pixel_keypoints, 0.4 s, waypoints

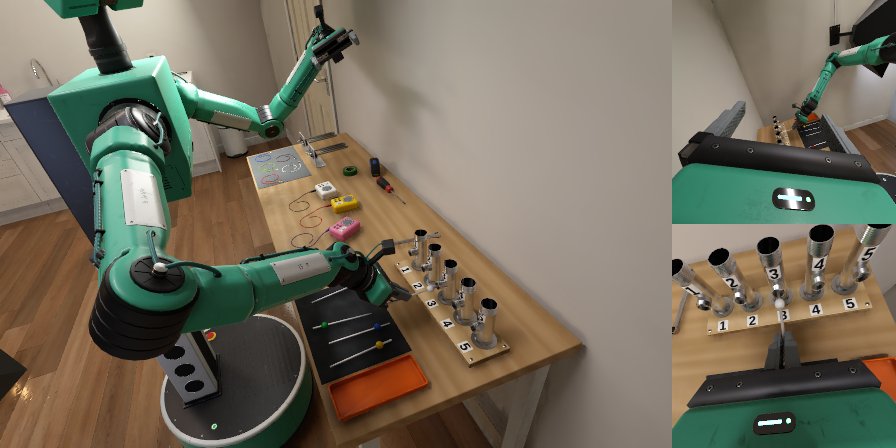R 156 161 834, 75 39 53, 31 50 -81, 4. L 2 -468 996, 16 60 -79, -85 48 19, 110. Camera 1497, -13 -82 -56

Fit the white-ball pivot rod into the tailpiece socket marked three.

R538574505572595501575602507 L493231500480265500520224500
